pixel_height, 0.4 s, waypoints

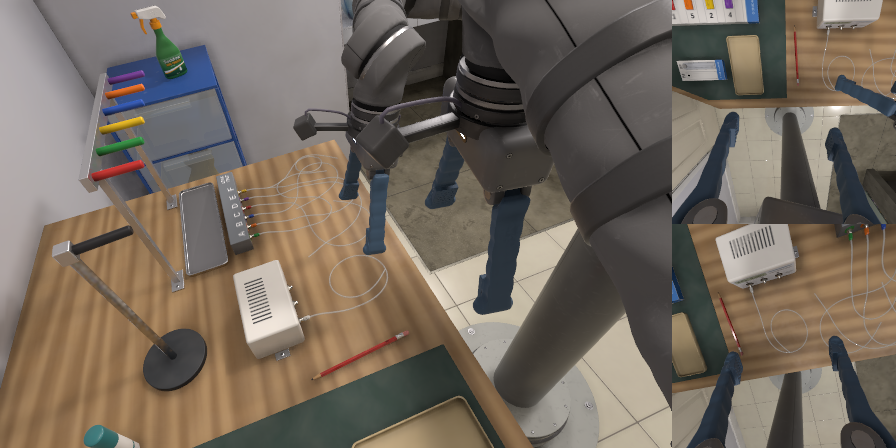R -3 435 408, -16 98 -14, -26 10 96, 124. L 103 307 242, 0 100 0, -16 0 99, 124. Camera 586, -7 74 67, 100 10 0

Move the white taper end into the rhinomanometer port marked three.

R318280069492494512500 L463243279500500500500
